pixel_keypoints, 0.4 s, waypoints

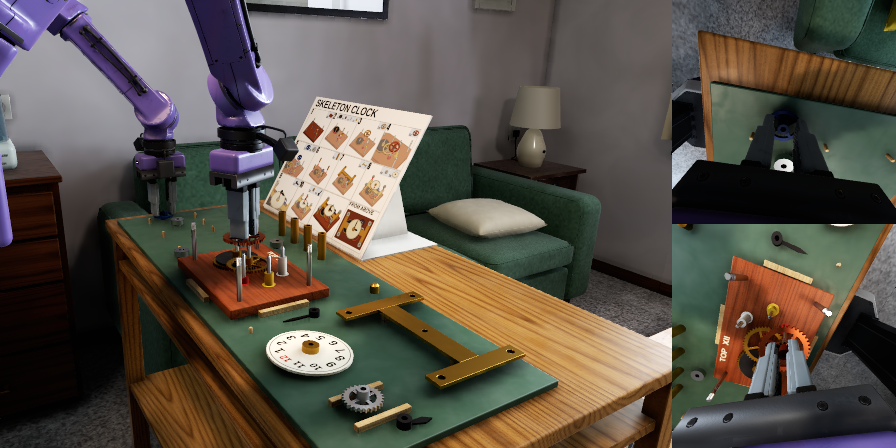R -140 6 863, -3 95 30, -46 25 -85, 13. L -380 -34 1252, -3 96 30, 84 -14 52, 26. Base. Camera 1179, 3 -95 -30

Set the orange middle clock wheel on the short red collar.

R404393501410507494402512507 L324395499338474500317478500 B500500500
